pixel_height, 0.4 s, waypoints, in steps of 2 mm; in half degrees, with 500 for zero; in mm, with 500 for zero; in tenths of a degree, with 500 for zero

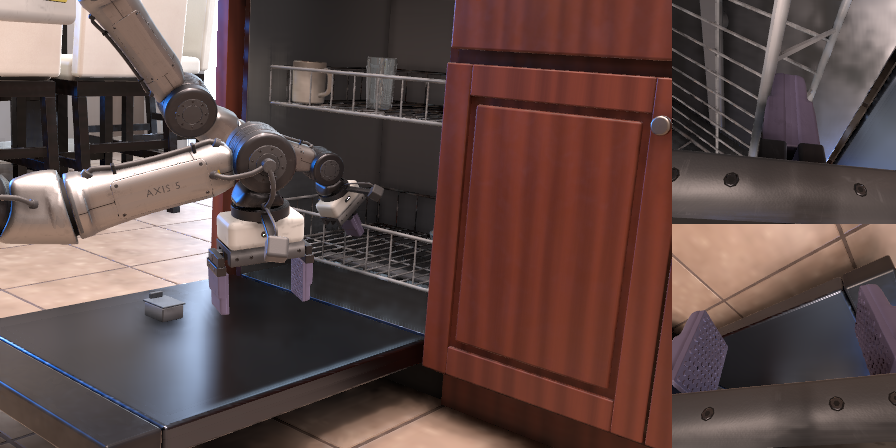R -75 307 1014, 4 99 11, -90 8 -43, 94. L 63 398 1836, 45 83 32, -54 54 -65, 0. Base. Camera 713, 1 21 98, 100 -6 0

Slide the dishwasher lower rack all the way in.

R262292203500500500500 L352228158500500500500 B500500500
